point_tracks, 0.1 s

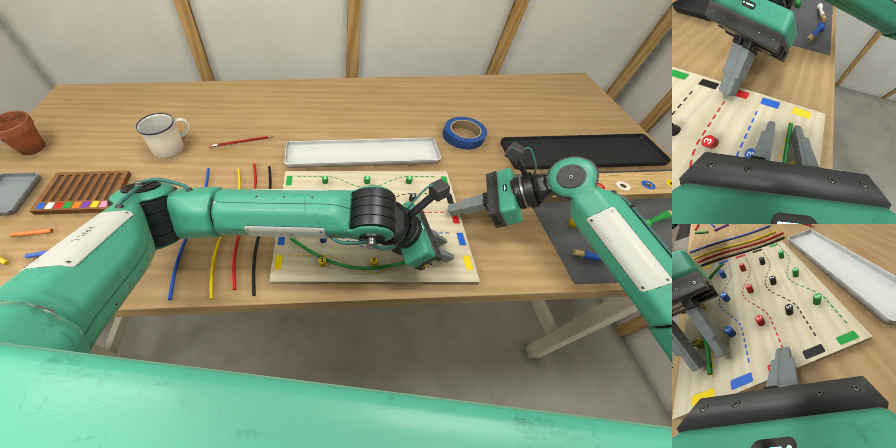R 258 -32 672, -75 22 62, 24 -78 57, 0. L 210 49 607, 74 30 60, 15 80 -58, 26. Camera 547, 0 -60 -80
0: (515.5, 192.8, 0.598)
1: (453.8, 211.8, 0.667)
2: (454.0, 204.9, 0.678)
10: (405.5, 230.3, 0.535)
11: (446.3, 258.2, 0.594)
12: (438.0, 238.3, 0.621)

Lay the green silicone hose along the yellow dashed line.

0: (514.7, 193.6, 0.600)
1: (453.3, 212.7, 0.669)
2: (453.6, 205.8, 0.680)
10: (405.6, 228.7, 0.531)
11: (446.8, 256.9, 0.590)
12: (438.4, 236.9, 0.617)
